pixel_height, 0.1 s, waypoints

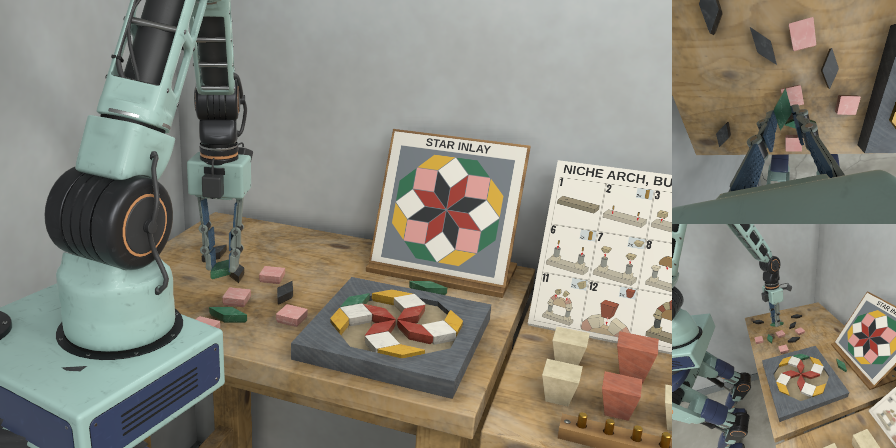R -187 562 1232, -1 100 0, 99 1 -14, 28. Base. Camera 652, 1 37 93, 100 -2 0

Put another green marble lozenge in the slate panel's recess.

R271269089499501500497 B500500500
